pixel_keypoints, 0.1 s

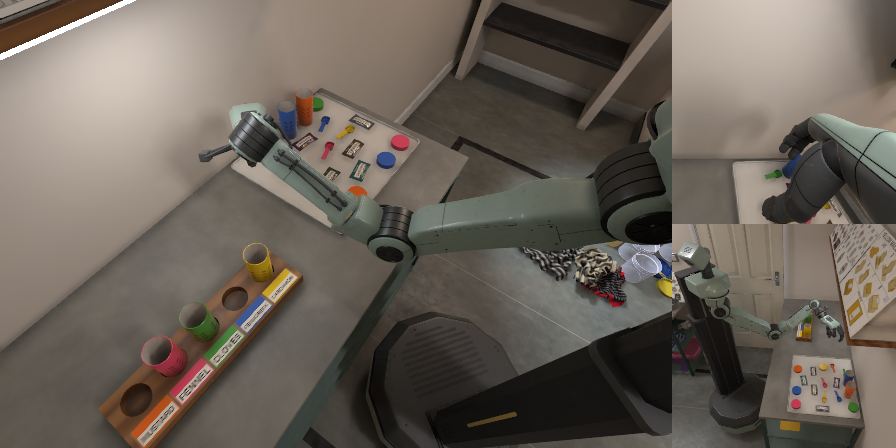R -216 -196 881, -10 30 95, -23 -94 27, 73, tips 19 10 149, 31 103 150, 8 103 150, -14 48 79. Base. Camera 822, 4 -56 -83

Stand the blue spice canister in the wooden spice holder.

R415313548424383542421331544t500500500i500500500m500500500r500500499 B500500500
